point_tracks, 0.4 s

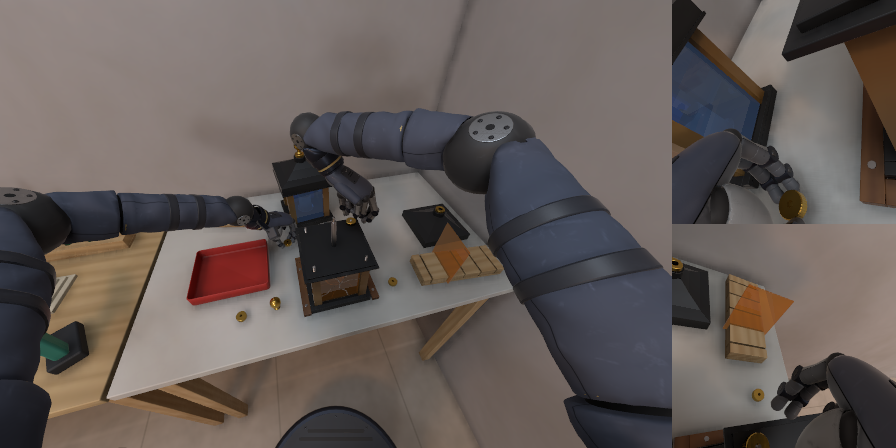R 49 -25 571, 1 71 70, 92 26 -28, 34, tips 15 23 124, 24 71 125, 7 72 125, -10 40 66, -21 39 59. L -159 56 735, 0 71 71, -63 55 -55, 19, tips 15 -29 124, 24 -64 126, 6 -63 124, -10 -43 56, -22 -42 51. Base. Head 0 45. Camera 590, 0 -71 -70
0: (357.6, 171.2, 0.486)
1: (344.7, 210.2, 0.578)
2: (365.0, 215.6, 0.563)
3: (0.015, 0.023, 0.124)
4: (0.024, 0.071, 0.125)
5: (0.007, 0.072, 0.125)
6: (-0.010, 0.040, 0.066)
7: (-0.021, 0.039, 0.059)
10: (279.4, 212.8, 0.650)
11: (281.2, 243.9, 0.724)
12: (290.3, 236.7, 0.746)
13: (0.015, -0.029, 0.124)
14: (0.024, -0.064, 0.126)
15: (0.006, -0.063, 0.124)
16: (-0.010, -0.043, 0.056)
17: (-0.022, -0.042, 0.051)
base: (0.000, 0.000, 0.000)
head: (0.001, 0.782)

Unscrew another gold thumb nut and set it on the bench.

0: (352.4, 170.8, 0.496)
1: (341.4, 208.0, 0.591)
2: (359.2, 216.0, 0.569)
3: (0.016, 0.023, 0.124)
10: (279.5, 212.7, 0.650)
11: (283.2, 242.3, 0.728)
12: (288.6, 238.1, 0.741)
13: (0.017, -0.044, 0.120)
14: (0.022, -0.052, 0.122)
15: (0.006, -0.058, 0.123)
17: (-0.021, -0.041, 0.052)
head: (0.002, 0.783)
